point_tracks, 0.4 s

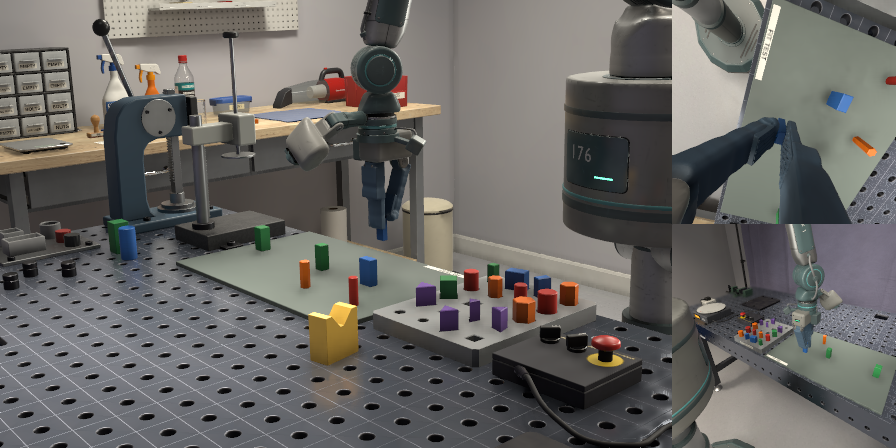R 72 -6 1431, 3 97 23, -76 17 -62, 8. Base. Camera 425, -4 -97 -24
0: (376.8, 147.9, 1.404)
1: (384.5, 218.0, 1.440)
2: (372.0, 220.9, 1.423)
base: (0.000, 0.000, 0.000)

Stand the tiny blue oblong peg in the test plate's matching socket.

0: (393.8, 136.0, 1.350)
1: (398.0, 209.3, 1.386)
2: (391.8, 211.8, 1.370)
